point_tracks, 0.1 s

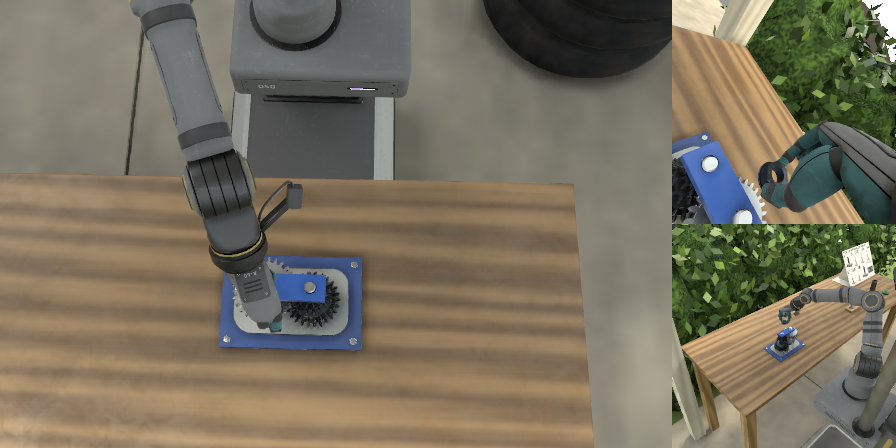R -84 108 881, 0 29 96, 25 93 -28, 13, tips 13 21 104, 13 55 105, 6 37 53. Base. Camera 1035, 0 -28 -96
0: (259.0, 288.8, 0.766)
1: (266.0, 295.5, 0.886)
2: (271.8, 320.1, 0.876)
3: (0.013, 0.021, 0.104)
4: (0.013, 0.055, 0.105)
5: (0.006, 0.037, 0.053)
base: (0.000, 0.000, 0.000)

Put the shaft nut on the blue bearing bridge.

0: (251.3, 267.1, 0.776)
1: (259.0, 280.9, 0.894)
2: (265.2, 294.8, 0.889)
3: (0.014, 0.034, 0.101)
4: (0.015, 0.042, 0.101)
